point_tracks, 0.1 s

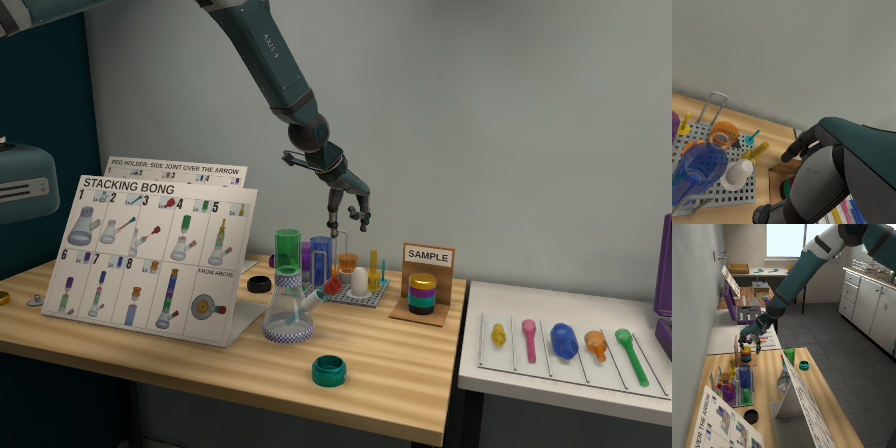R 29 10 1045, -2 96 28, 80 -15 58, 40, tips 15 9 124, 16 84 125, 6 44 74. Base. Camera 466, 2 -96 -27
0: (350.4, 170.8, 1.012)
1: (337.1, 229.9, 1.028)
2: (359.9, 225.5, 1.062)
3: (0.015, 0.009, 0.124)
4: (0.016, 0.084, 0.125)
5: (0.006, 0.044, 0.074)
base: (0.000, 0.000, 0.000)

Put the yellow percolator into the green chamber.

0: (365.2, 176.3, 1.054)
1: (353.0, 233.1, 1.070)
2: (374.0, 228.4, 1.105)
4: (0.015, 0.085, 0.125)
5: (0.006, 0.043, 0.073)
